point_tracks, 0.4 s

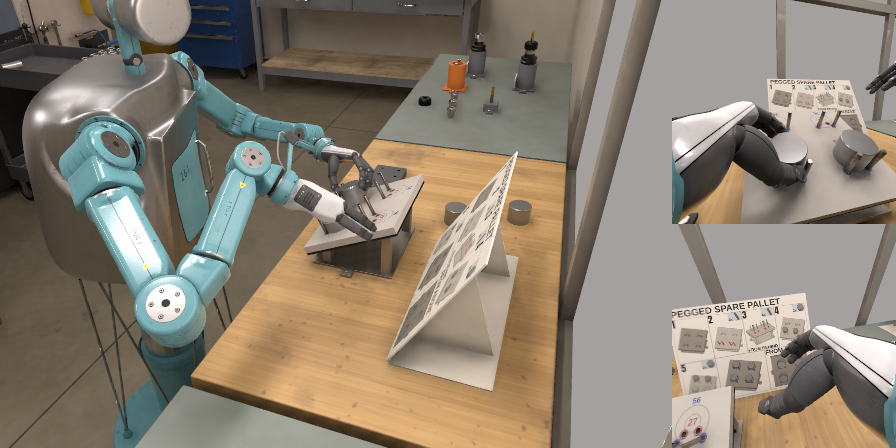R 33 -7 1027, 57 34 75, 64 39 -66, 72, tips 15 3 124, 21 91 125, 4 91 125. L 35 -87 1343, 13 92 -36, -88 28 39, 50, tips 16 -16 124, 21 -80 125, 4 -81 125. Base. Camera 1620, -3 -84 -53
0: (314.1, 195.2, 0.937)
1: (336.6, 210.1, 1.058)
2: (369.1, 229.4, 0.996)
3: (0.015, 0.003, 0.124)
4: (0.021, 0.091, 0.125)
5: (0.004, 0.091, 0.125)
10: (342.6, 144.7, 1.387)
11: (336.6, 191.7, 1.357)
12: (361.9, 183.1, 1.329)
13: (0.016, -0.016, 0.124)
14: (0.021, -0.080, 0.125)
15: (0.004, -0.081, 0.125)
base: (0.000, 0.000, 0.000)

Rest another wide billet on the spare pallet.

0: (314.0, 195.1, 0.937)
1: (336.5, 210.1, 1.057)
2: (369.0, 229.3, 0.996)
5: (0.004, 0.090, 0.125)
10: (342.2, 145.7, 1.389)
11: (335.3, 193.0, 1.360)
12: (362.5, 183.7, 1.330)
13: (0.015, -0.012, 0.124)
14: (0.021, -0.083, 0.126)
15: (0.004, -0.084, 0.125)
